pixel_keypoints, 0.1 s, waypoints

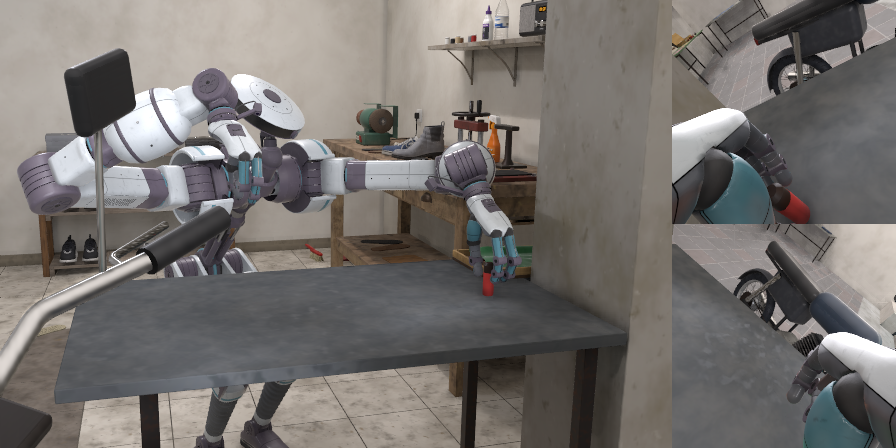R -195 -53 1552, -1 98 20, 46 18 -87, 36, tips 23 19 141, 23 97 142, 9 54 93. L 335 105 1599, 0 98 20, -50 -17 85, 42, tips 21 -27 153, 30 -89 154, 6 -89 154. Base. Camera 1297, 0 -98 -20

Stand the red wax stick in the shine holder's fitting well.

R408377500404457502414464498t500500500i500500500m500500500 L652491500642566498658574503t500496500i500506500m500506500 B500500500
